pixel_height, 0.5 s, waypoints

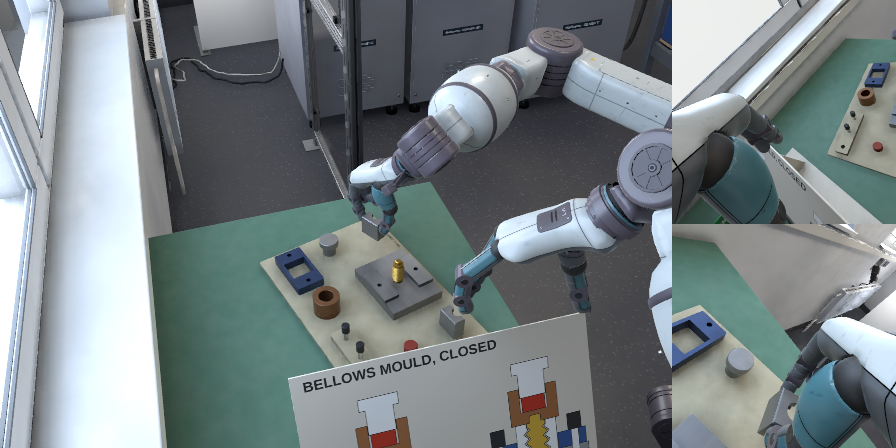R 37 908 1063, 0 100 1, -69 0 72, 23, tips 21 27 153, 22 86 155, 9 55 80. L 213 655 604, 0 100 0, 99 0 -14, 119, tips 21 14 152, 30 -130 154, 6 -130 154. Camera 998, -3 65 76, 100 4 0

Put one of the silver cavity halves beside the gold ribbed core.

R386219139499436499485t501517497i502483496m500501498 L523296343
